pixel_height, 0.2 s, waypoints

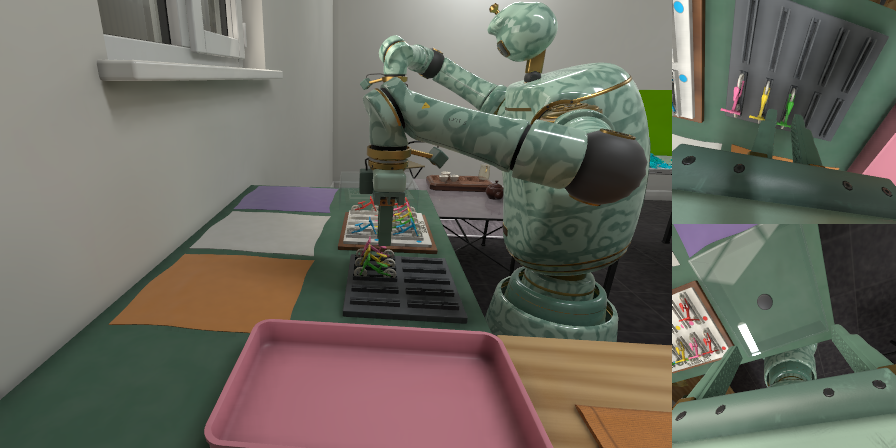R 162 148 1156, 0 100 0, 18 0 98, 110. L 84 253 626, 0 100 1, -5 1 -100, 19. Base. Camera 346, 0 35 94, 100 -1 0

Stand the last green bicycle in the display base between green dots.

R391132198500500500500 L384242082500506500500 B500500500
